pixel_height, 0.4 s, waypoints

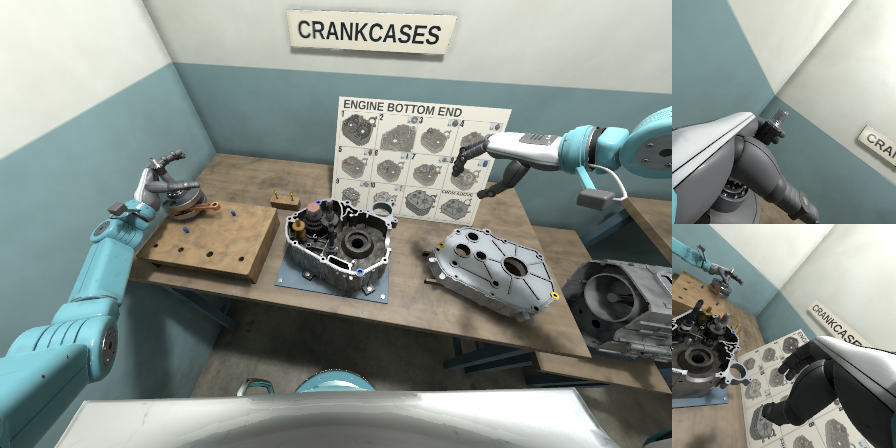R 268 300 339, -19 96 22, -62 -29 73, 48, tips 15 15 125, 21 78 125, 4 78 126. L -407 393 490, 81 0 58, 56 24 -79, 96, tips 15 12 123, 24 -105 124, 7 -106 125. Base. Camera 604, 0 79 61, 100 0 0

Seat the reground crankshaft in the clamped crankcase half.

R470180303499500500499t500500500i500500501m500500499 L185169211500500500466t563416472i502468478m498462485 B500501500
